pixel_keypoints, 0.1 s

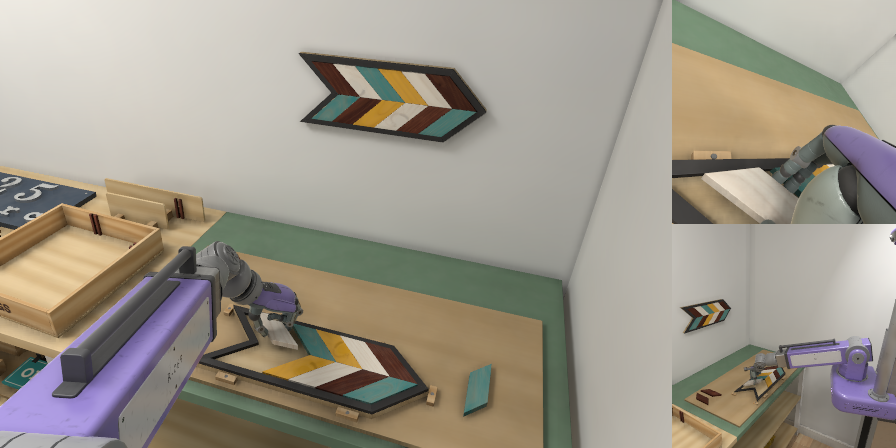R -120 206 1029, -2 85 53, 87 -25 43, 33, tips 15 22 122, 23 70 123, 7 70 123, -8 29 64, -17 31 57. Base. Camera 775, 2 -85 -53

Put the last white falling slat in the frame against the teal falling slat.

R437584504432658507449649500t501514497i499493499m500494498r500500499l501500501 B500500500
